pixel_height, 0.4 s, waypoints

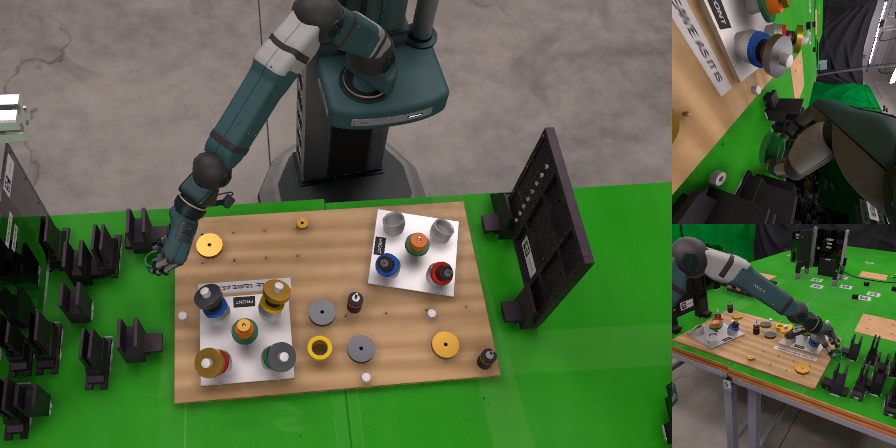R -296 1350 639, -64 76 -2, 1 -2 -100, 21, tips 15 20 124, 15 68 126, 6 44 66. Base. Camera 1448, 5 88 48, 100 -6 0

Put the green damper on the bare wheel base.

R196242137489523464486t500506499i501495499m500500500
